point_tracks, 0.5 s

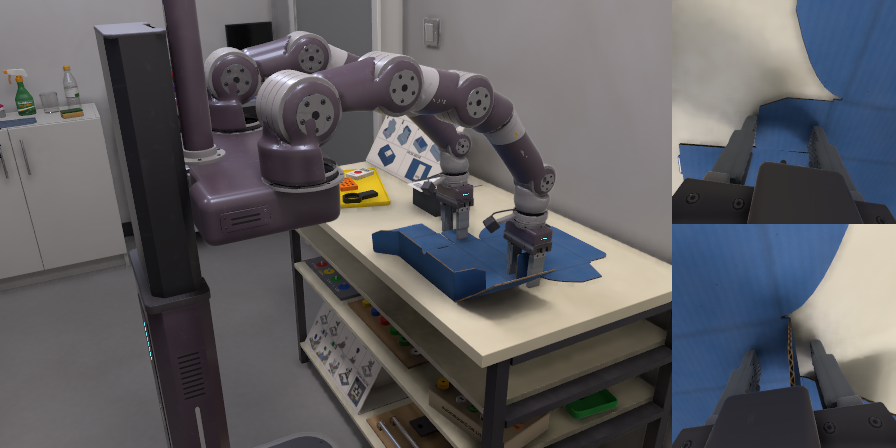R 406 110 1278, 3 91 41, 40 37 -84, 55. L 302 15 1500, 7 94 33, 39 28 -88, 56. Base. Camera 635, -4 -92 -39
0: (527.9, 223.3, 1.229)
1: (510.9, 266.3, 1.310)
2: (533.7, 281.4, 1.247)
10: (453.6, 183.8, 1.460)
11: (462.2, 233.5, 1.467)
12: (445.5, 224.8, 1.533)
base: (0.000, 0.000, 0.000)

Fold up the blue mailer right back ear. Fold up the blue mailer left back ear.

0: (526.7, 226.8, 1.234)
1: (510.2, 270.1, 1.313)
2: (533.0, 284.9, 1.250)
10: (458.9, 171.4, 1.432)
11: (467.9, 222.2, 1.438)
12: (450.8, 214.1, 1.504)
